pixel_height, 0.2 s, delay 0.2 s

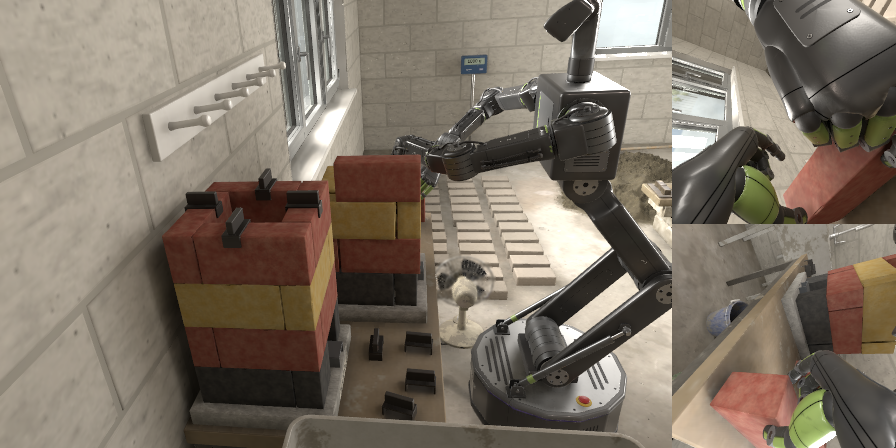R 242 720 1645, -59 80 11, -20 -1 -98, 32, tips 16 15 125, 15 79 125, 6 45 63, -10 43 56, -22 42 51. L 144 681 1676, -45 89 10, -22 0 -98, 42, tips 15 -8 125, 15 -86 126, 6 -43 75, -10 -40 66, -21 -39 60. Base. Camera 813, -3 44 90, 100 7 0

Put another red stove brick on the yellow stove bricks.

R416195094500500500485t499531492i503469492m500500500r500500500l500500500 L388184132500500500501t500500500i500500500m500500500l500500500 B500500500
